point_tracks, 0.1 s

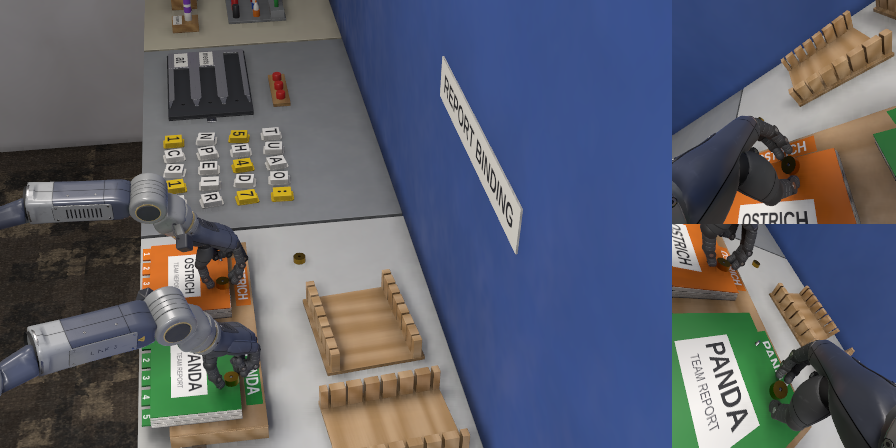R -176 251 1721, 1 81 58, 70 -42 58, 30, tips 15 24 124, 23 69 126, 6 69 125, -10 40 66, -22 39 59. L -214 102 1932, 1 81 58, -90 25 -34, 30, tips 16 -24 124, 24 -69 126, 6 -69 126, -10 -40 66, -22 -39 59. Base. Camera 2135, 0 -81 -58
0: (224.4, 318.8, 1.651)
1: (218.1, 380.9, 1.707)
2: (240.7, 365.9, 1.735)
3: (0.015, 0.024, 0.124)
4: (0.023, 0.069, 0.126)
5: (0.006, 0.069, 0.125)
6: (-0.010, 0.040, 0.066)
7: (-0.022, 0.039, 0.059)
10: (216.1, 225.8, 1.861)
11: (208.3, 281.2, 1.923)
12: (233.3, 273.9, 1.940)
13: (0.016, -0.024, 0.124)
14: (0.024, -0.069, 0.126)
15: (0.006, -0.069, 0.126)
16: (-0.010, -0.040, 0.066)
17: (-0.022, -0.039, 0.059)
base: (0.000, 0.000, 0.000)

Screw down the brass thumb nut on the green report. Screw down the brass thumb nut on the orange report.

0: (224.7, 319.6, 1.652)
1: (221.5, 379.5, 1.711)
2: (237.9, 368.8, 1.732)
3: (0.015, 0.033, 0.124)
4: (0.023, 0.063, 0.125)
5: (0.006, 0.062, 0.125)
7: (-0.021, 0.039, 0.059)
10: (216.2, 226.5, 1.861)
11: (211.6, 281.0, 1.925)
12: (229.8, 275.9, 1.937)
13: (0.015, -0.034, 0.124)
14: (0.024, -0.063, 0.126)
15: (0.007, -0.063, 0.126)
16: (-0.010, -0.040, 0.065)
17: (-0.021, -0.039, 0.059)
